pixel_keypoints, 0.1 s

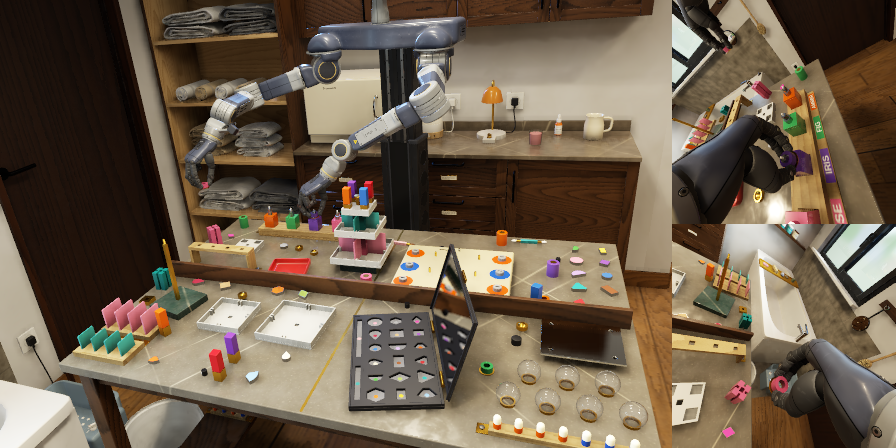R -424 -130 1701, 6 92 38, -77 28 -57, 18, tips 14 27 124, 24 59 126, 6 61 126, -10 43 56, -22 42 51. L -72 -39 1749, 6 91 40, 100 -5 -5, 17, tips 15 -29 124, 24 -61 125, 6 -62 125, -10 -43 56, -22 -42 51. Base. Camera 752, -9 -91 -40

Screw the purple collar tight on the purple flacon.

R362383500371437497364439503t502513497i499494498m499490495r500499500l500500500 L474429500481480500474481500t500494499i499503499m500503499r500500500l500500500 B500500500
